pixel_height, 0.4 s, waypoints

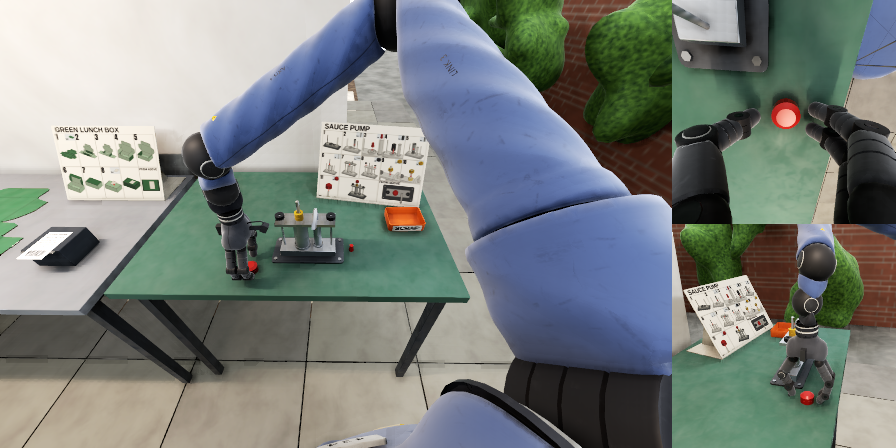R -261 575 461, 0 100 0, -1 0 -100, 62, tips 0 -43 177, 15 41 178, -15 41 178. Camera 607, 0 67 74, 100 0 0

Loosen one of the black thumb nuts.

R246250085503505499576t500459500i500543500m500541501
